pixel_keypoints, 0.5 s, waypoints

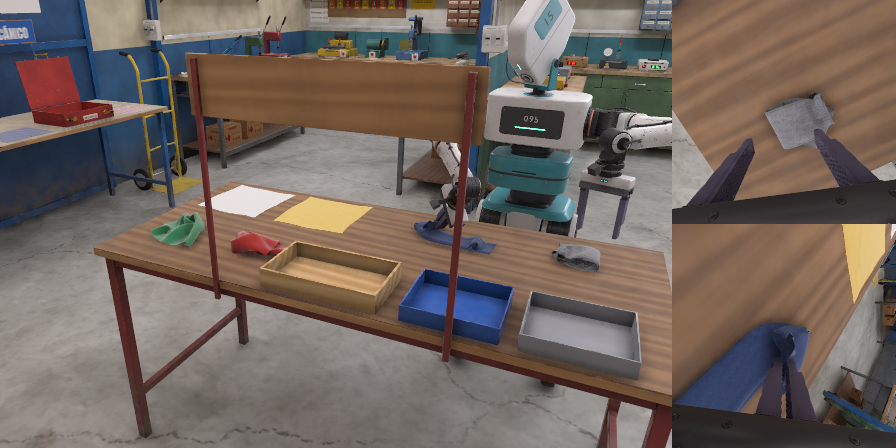R 338 0 1744, -15 40 90, -17 -91 38, 6. L 751 15 1517, 1 92 38, -70 -27 66, 90. Base. Camera 1523, 0 -92 -39

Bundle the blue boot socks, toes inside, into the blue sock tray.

R614485496603511497601504495 L766448500739499500778514500 B500500500
